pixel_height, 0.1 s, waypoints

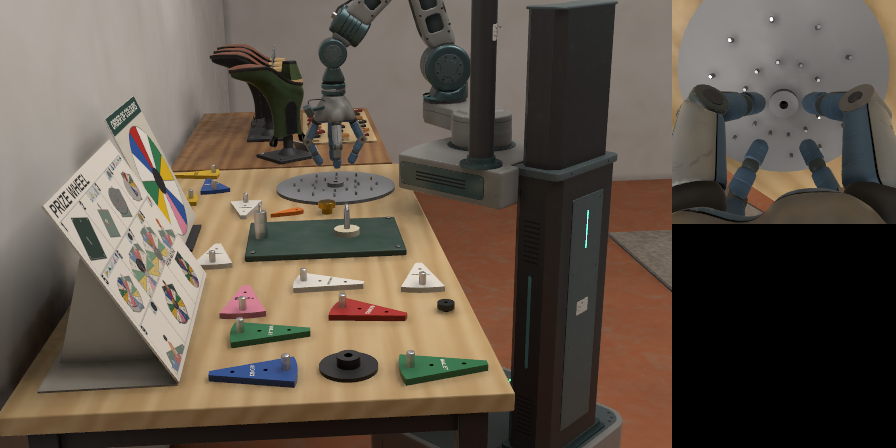R -16 473 2052, 0 100 0, -11 0 99, 60, tips 0 -40 157, 40 0 157, 0 40 157, -40 0 157. Base. Camera 552, -1 30 95, 100 3 0

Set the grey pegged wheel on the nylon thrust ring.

R334160071500500500500i500500500m500500500r501500500 B500500500
